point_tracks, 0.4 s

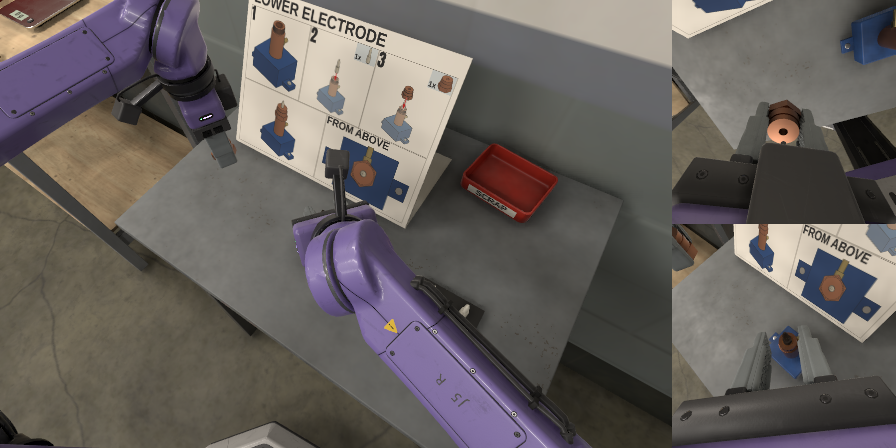R -15 -15 560, -15 -27 95, 96 -26 8, 32. L -179 -118 617, 7 51 86, 43 76 -49, 34. Base. Camera 636, -7 -51 -86
0: (338.0, 238.2, 0.446)
1: (306.8, 217.3, 0.558)
2: (342.0, 207.8, 0.563)
10: (191.8, 86.0, 0.514)
11: (226.2, 159.7, 0.603)
12: (216.2, 136.6, 0.630)
base: (0.000, 0.000, 0.000)

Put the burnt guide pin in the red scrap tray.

0: (338.4, 237.6, 0.452)
1: (307.9, 216.7, 0.564)
2: (340.7, 207.7, 0.568)
10: (192.0, 86.1, 0.514)
11: (223.1, 152.3, 0.612)
12: (219.4, 143.6, 0.622)
